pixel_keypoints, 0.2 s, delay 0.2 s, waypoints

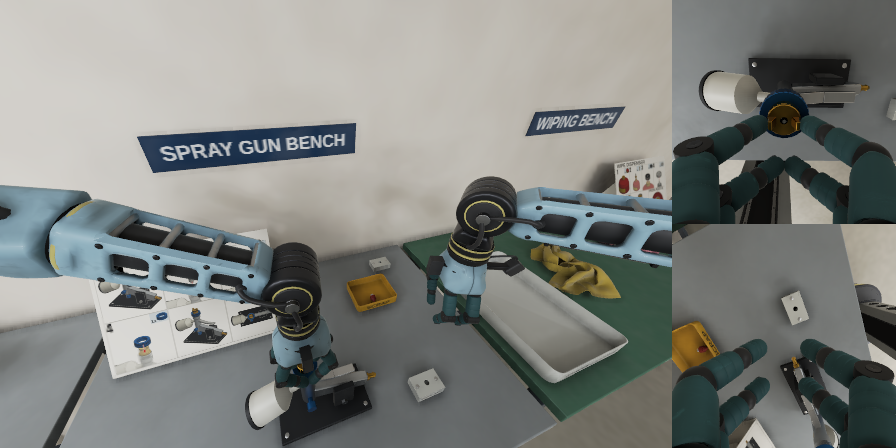R 206 160 438, 0 84 55, -6 55 -83, 26, tips 19 -21 131, 19 21 131, -19 21 131, -19 -21 131. L -52 251 400, 0 84 54, 95 -17 27, 25, tips 19 20 131, 19 -20 131, -19 -7 126, -19 8 126. Base. Camera 634, 0 -84 -54

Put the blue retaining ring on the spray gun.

R626553500603607505612642494t500500499i500500500m500500500r500499500 L462647520485695532451722500t500510500i500490500m500479505r500521504 B501500500
